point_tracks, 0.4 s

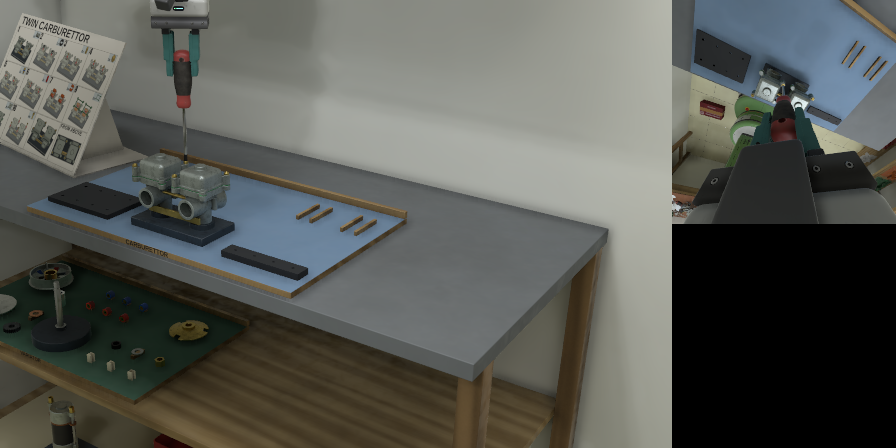R -267 -272 1647, -2 92 40, 100 0 6, 31. Base. Camera 705, 2 -92 -39
0: (178.7, -2.7, 1.600)
1: (166.8, 66.9, 1.646)
2: (196.4, 67.1, 1.649)
base: (0.000, 0.000, 0.000)

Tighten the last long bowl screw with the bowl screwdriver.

0: (178.8, -1.2, 1.600)
1: (172.5, 66.8, 1.657)
2: (191.1, 70.3, 1.637)
